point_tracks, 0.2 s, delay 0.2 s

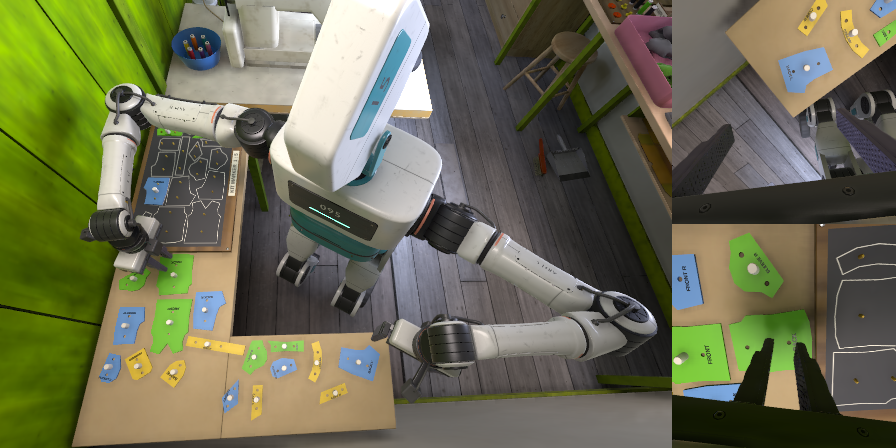R -477 104 889, -8 39 92, 17 -90 40, 26. L 152 285 720, -9 40 91, -88 -45 12, 128. Base. Camera 958, 9 -40 -91
0: (142.8, 246.5, 0.779)
1: (159.8, 268.6, 0.879)
2: (166.2, 252.8, 0.898)
10: (420.0, 347.3, 0.611)
11: (373.0, 333.7, 0.729)
12: (432.8, 366.4, 0.711)
base: (0.000, 0.000, 0.000)

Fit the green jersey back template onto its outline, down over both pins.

0: (151.3, 259.4, 0.800)
1: (166.9, 279.8, 0.900)
2: (173.0, 264.2, 0.919)
10: (420.1, 347.3, 0.611)
11: (373.0, 333.6, 0.729)
12: (432.8, 366.4, 0.711)
